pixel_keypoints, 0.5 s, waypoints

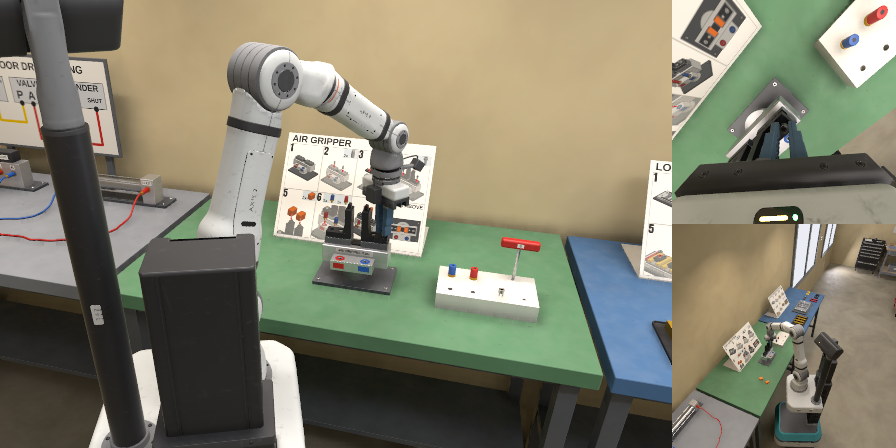R 111 11 1221, -1 90 43, 58 35 -74, 12. Base. Camera 678, 2 -90 -43

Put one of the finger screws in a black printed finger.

R549435502548504499543508506 B500500500
